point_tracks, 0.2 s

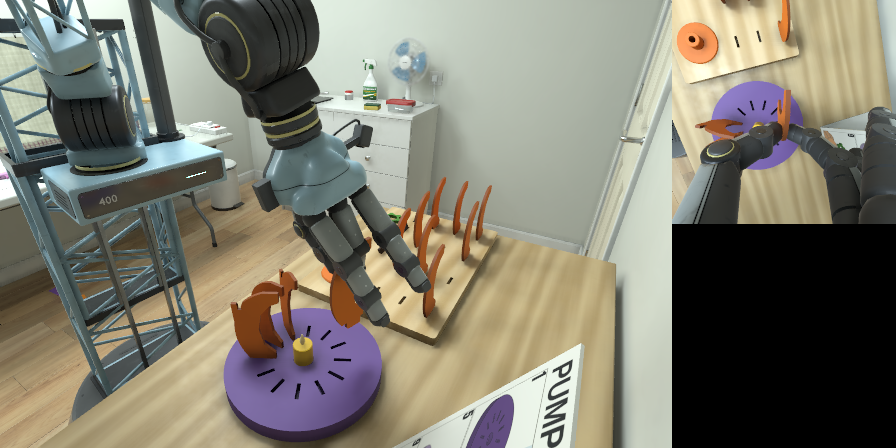R 5 51 495, 27 81 52, 62 27 -74, 0, tips 0 -12 175, 30 107 171, 0 10 178, -30 99 175. Camera 475, -1 -89 -46
0: (311.1, 181.9, 0.433)
1: (334.1, 259.7, 0.503)
2: (343.8, 265.0, 0.488)
3: (0.000, -0.012, 0.175)
4: (0.030, 0.107, 0.171)
5: (0.000, 0.010, 0.178)
6: (-0.030, 0.099, 0.175)

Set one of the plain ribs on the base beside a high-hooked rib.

0: (260.2, 173.4, 0.416)
1: (291.7, 256.3, 0.483)
2: (299.1, 262.3, 0.468)
3: (0.000, 0.002, 0.169)
4: (0.030, 0.107, 0.170)
5: (0.000, -0.011, 0.167)
